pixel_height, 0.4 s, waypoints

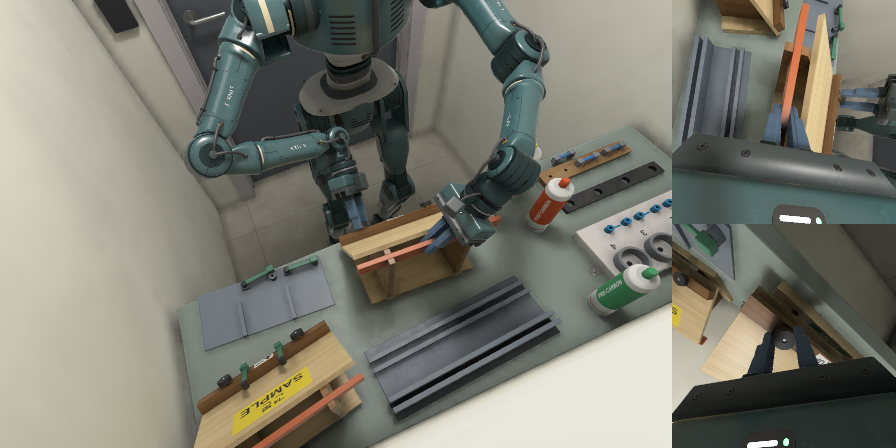R -14 772 462, 26 57 -78, 41 67 62, 27. L 121 648 331, -55 81 -18, -32 -1 95, 9. Base. Camera 842, -8 86 51, 100 10 0

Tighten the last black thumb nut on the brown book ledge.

R360222070526554425473 L428244193500500500491 B500500500
